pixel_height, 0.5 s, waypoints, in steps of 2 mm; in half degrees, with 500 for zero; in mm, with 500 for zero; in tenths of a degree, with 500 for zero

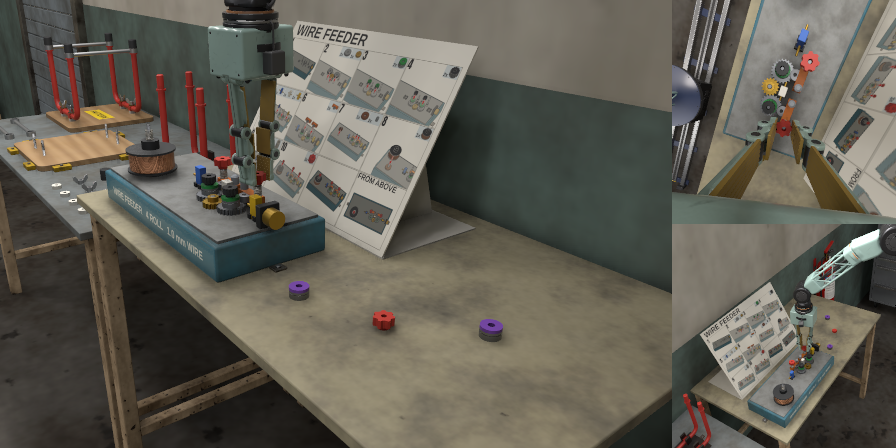R -135 341 1077, 0 100 0, 64 0 77, 28. Base. Camera 1308, 0 38 92, 100 -1 0

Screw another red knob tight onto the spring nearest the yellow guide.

R256167484500594500472
